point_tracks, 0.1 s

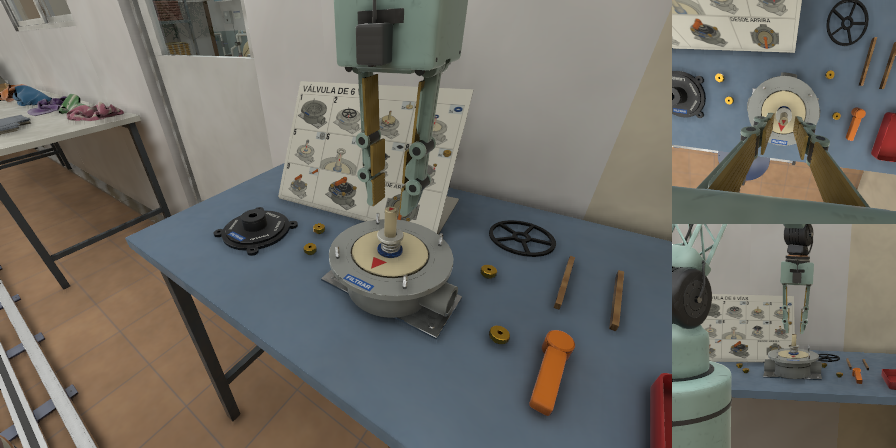R 80 -47 461, 6 84 54, 79 29 -54, 40. Base. Camera 406, -6 -84 -54
0: (394.9, 101.8, 0.396)
1: (373.1, 185.0, 0.477)
2: (410.9, 195.2, 0.445)
base: (0.000, 0.000, 0.000)

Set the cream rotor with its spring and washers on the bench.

0: (393.9, 118.8, 0.407)
1: (372.8, 197.4, 0.488)
2: (409.6, 208.2, 0.456)
